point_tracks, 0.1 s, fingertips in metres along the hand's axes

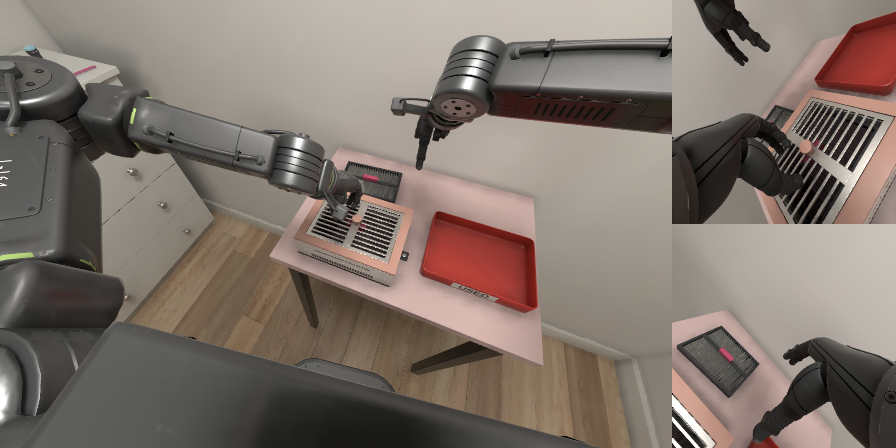R 173 -154 499, 0 58 82, 22 -80 56, 81, tips 13 -11 103, 20 89 104, 5 90 105, -9 34 56, -18 33 50. L 18 -31 519, -1 58 82, -66 61 -44, 35, tips 13 -16 104, 20 -64 105, 5 -63 105, -9 -34 56, -17 -33 50. Base. Camera 1327, 0 -57 -82
0: (439.7, 87.4, 0.401)
1: (418.6, 164.0, 0.471)
2: (419.9, 133.3, 0.527)
3 thumb: (0.013, -0.011, 0.103)
4 index: (0.020, 0.089, 0.104)
5 middle: (0.005, 0.090, 0.105)
6 ring: (-0.009, 0.034, 0.056)
7 little: (-0.018, 0.033, 0.050)
10: (345.8, 165.1, 0.421)
11: (334.9, 216.2, 0.507)
12: (351.6, 201.1, 0.531)
13 thumb: (0.013, -0.016, 0.104)
14 index: (0.020, -0.064, 0.105)
15 middle: (0.005, -0.063, 0.105)
16 ring: (-0.009, -0.034, 0.056)
17 little: (-0.017, -0.033, 0.050)
base: (0.000, 0.000, 0.000)

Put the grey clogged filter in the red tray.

0: (439.9, 87.6, 0.401)
1: (418.6, 164.2, 0.471)
2: (419.9, 133.4, 0.527)
3 thumb: (0.013, -0.010, 0.103)
6 ring: (-0.009, 0.034, 0.055)
7 little: (-0.017, 0.033, 0.050)
10: (359.7, 175.0, 0.436)
11: (346.7, 222.4, 0.523)
12: (363.4, 207.8, 0.546)
13 thumb: (0.013, -0.015, 0.105)
15 middle: (0.005, -0.064, 0.105)
